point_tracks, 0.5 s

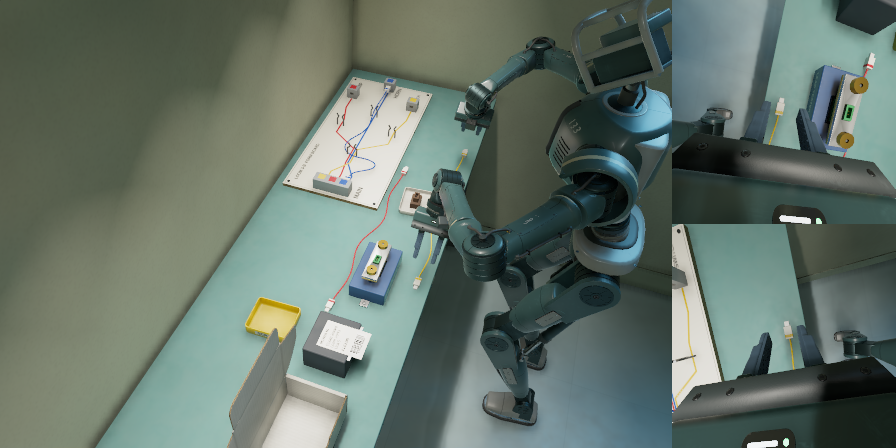R 438 -308 1943, 11 32 94, 93 30 -21, 36. L 233 83 1564, -21 90 39, -93 -30 19, 37. Base. Camera 2106, 0 -69 -72
0: (474.0, 110.0, 1.830)
1: (461.6, 126.0, 1.949)
2: (478.5, 130.6, 1.937)
10: (436.8, 213.4, 1.518)
11: (413.6, 251.4, 1.570)
12: (434.6, 258.3, 1.559)
base: (0.000, 0.000, 0.000)

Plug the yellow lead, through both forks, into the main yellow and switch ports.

0: (467.9, 127.7, 1.881)
1: (458.0, 142.4, 2.000)
2: (473.9, 145.9, 1.987)
10: (430.0, 230.5, 1.573)
11: (410.3, 268.3, 1.622)
12: (429.1, 274.0, 1.610)
